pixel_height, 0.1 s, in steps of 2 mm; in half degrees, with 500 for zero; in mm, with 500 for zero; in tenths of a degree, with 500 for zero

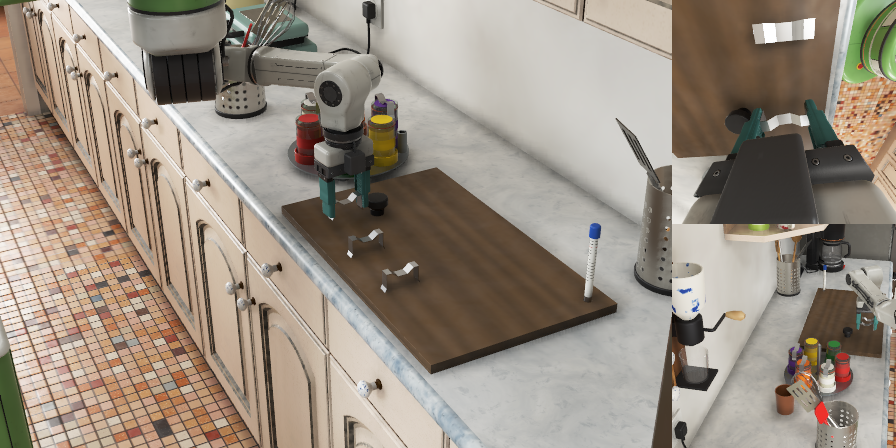R -10 860 1608, 0 100 0, -85 0 -52, 59. Base. Camera 1824, -2 49 87, 100 3 0

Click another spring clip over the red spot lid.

R339187489500482500490 B500500500
